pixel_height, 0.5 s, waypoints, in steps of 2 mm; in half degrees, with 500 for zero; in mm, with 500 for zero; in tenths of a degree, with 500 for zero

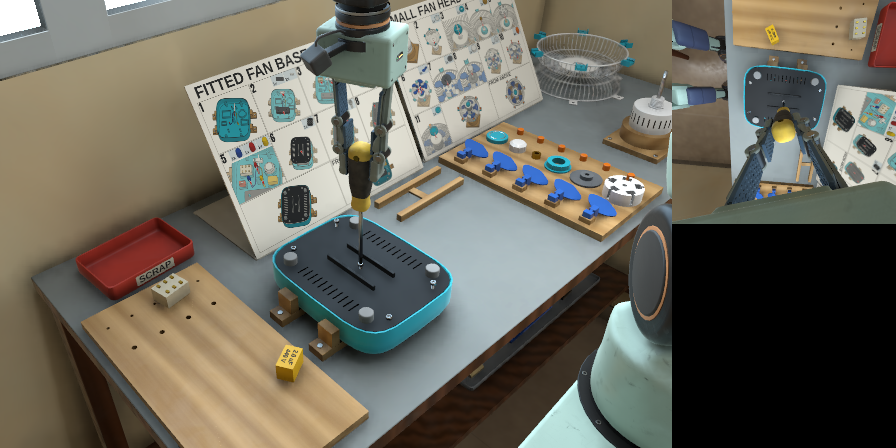R 29 444 745, 1 100 0, -89 0 45, 31. Base. Camera 1469, -1 59 81, 100 1 0

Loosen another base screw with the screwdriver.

R359155516500405501491 B500500500
